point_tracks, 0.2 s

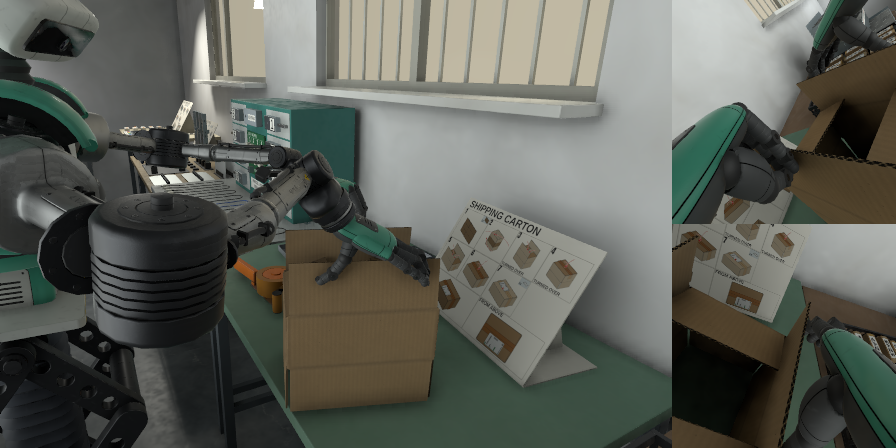R 57 96 752, -1 89 46, 100 -2 7, 96, tips 5 -35 106, 18 131 106, 2 131 108, -13 131 104, -30 124 85. L 27 15 913, 36 93 2, -72 26 64, 0, tips 9 -40 123, 20 -42 122, 4 -50 126, -12 -51 122, -28 -53 109. Base. Camera 574, 1 -95 -31
0: (372.8, 216.3, 0.697)
1: (334.5, 282.0, 0.748)
2: (403.7, 279.8, 0.756)
3: (0.005, -0.035, 0.106)
4: (0.018, 0.131, 0.106)
5: (0.002, 0.131, 0.108)
6: (-0.013, 0.131, 0.104)
7: (-0.030, 0.124, 0.085)
10: (326.9, 174.9, 0.910)
11: (344.7, 231.6, 0.919)
12: (352.0, 229.1, 0.906)
13: (0.009, -0.040, 0.123)
14: (0.020, -0.042, 0.122)
15: (0.004, -0.050, 0.126)
16: (-0.012, -0.051, 0.122)
17: (-0.028, -0.053, 0.109)
base: (0.000, 0.000, 0.000)

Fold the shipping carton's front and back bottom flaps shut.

0: (373.1, 216.5, 0.707)
1: (334.9, 282.5, 0.754)
2: (403.2, 280.0, 0.764)
3: (0.027, -0.037, 0.106)
4: (0.028, 0.126, 0.110)
5: (0.004, 0.130, 0.108)
6: (-0.012, 0.131, 0.105)
7: (-0.031, 0.125, 0.084)
10: (329.2, 177.2, 0.904)
11: (346.9, 234.3, 0.914)
12: (354.3, 231.9, 0.901)
13: (0.012, -0.044, 0.122)
14: (0.023, -0.053, 0.126)
15: (0.004, -0.051, 0.125)
17: (-0.028, -0.054, 0.109)
base: (0.001, 0.000, 0.000)
